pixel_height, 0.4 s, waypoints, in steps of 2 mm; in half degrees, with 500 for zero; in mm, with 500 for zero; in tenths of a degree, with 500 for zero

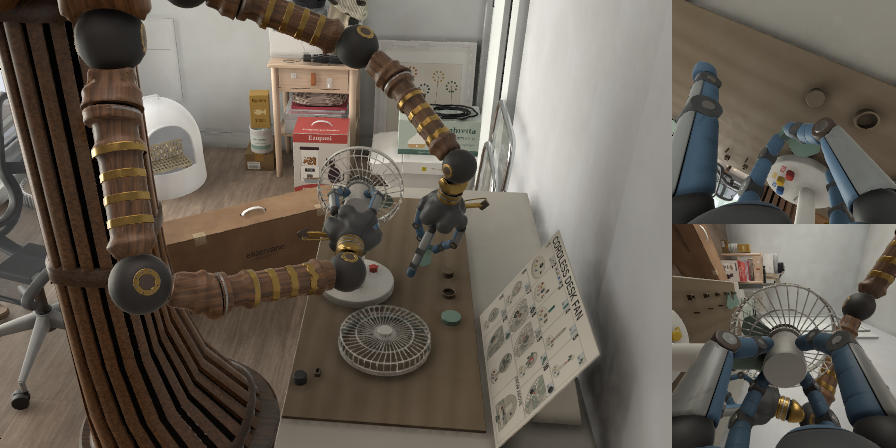R 48 829 1464, 10 0 100, 70 -71 -7, 50, tips 0 -33 178, 35 0 178, 1 36 177, -34 1 177. L 251 1018 1576, -14 96 26, 84 25 -48, 6, tips 0 13 177, 124 0 174, -1 -13 178, -116 0 176. Base. Camera 1886, 0 52 86, 100 0 0

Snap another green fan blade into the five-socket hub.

R356203529500500500485t499532482i454500471m500456473r546500469 L421223454465469500494t500478485i505500497m500533475r501500500 B500500500
